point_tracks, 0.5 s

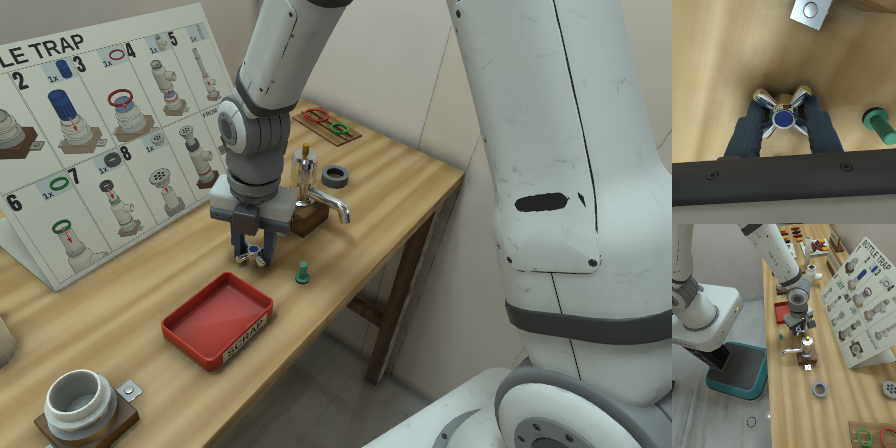R -125 44 691, -12 75 65, 98 20 -5, 34. Camera 1332, 12 -75 -65
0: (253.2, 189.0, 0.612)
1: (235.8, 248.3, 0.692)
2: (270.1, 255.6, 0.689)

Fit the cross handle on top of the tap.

0: (254.0, 153.0, 0.577)
1: (246.6, 223.2, 0.654)
2: (260.6, 224.2, 0.656)
